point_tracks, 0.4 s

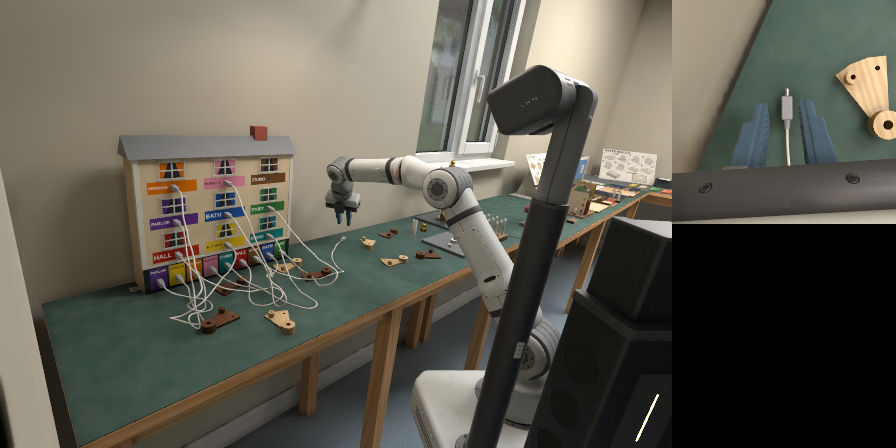R 29 -11 1305, 7 71 70, 94 18 -28, 24. Base. Camera 1246, 9 -94 -32
0: (341.4, 194.3, 1.222)
1: (337.4, 218.9, 1.311)
2: (349.0, 221.1, 1.299)
base: (0.000, 0.000, 0.000)

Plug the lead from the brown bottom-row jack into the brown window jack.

0: (340.9, 197.7, 1.228)
1: (337.4, 222.1, 1.318)
2: (348.7, 224.5, 1.304)
